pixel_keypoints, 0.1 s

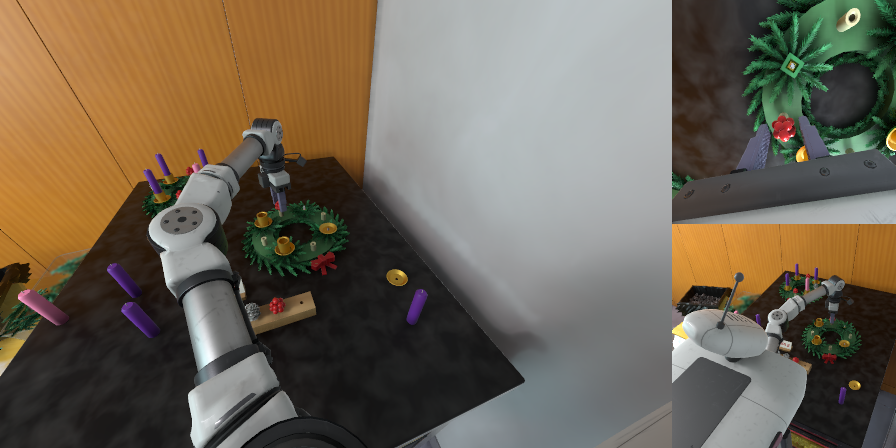R -181 -64 739, -1 79 61, 57 50 -65, 41. Base. Head -18 38. Camera 470, 0 -79 -62

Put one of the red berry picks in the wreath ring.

R437417500438462504448477496
